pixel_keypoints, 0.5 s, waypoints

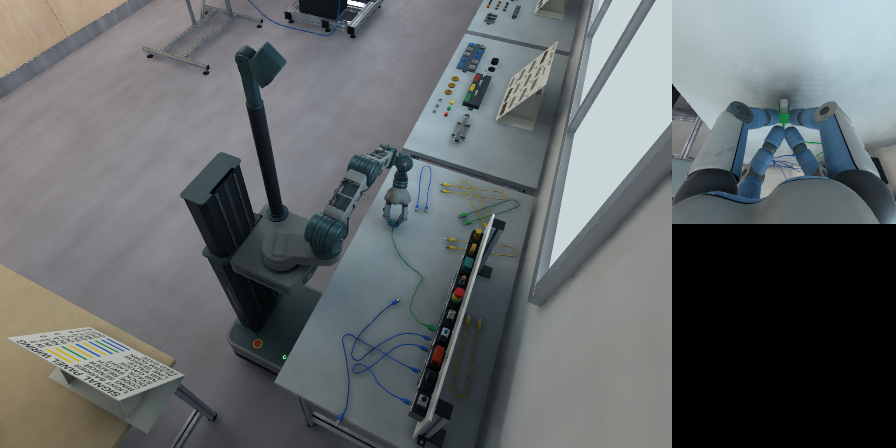R 242 -3 1675, -10 93 36, 57 35 -74, 14, tips 0 -20 157, 20 0 157, 0 13 154, -11 0 154. Base. Camera 1385, -1 -59 -81

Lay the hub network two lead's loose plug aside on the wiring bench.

R561459504553496507560503501t500495500i505500499m500504500r496500499 B500500500
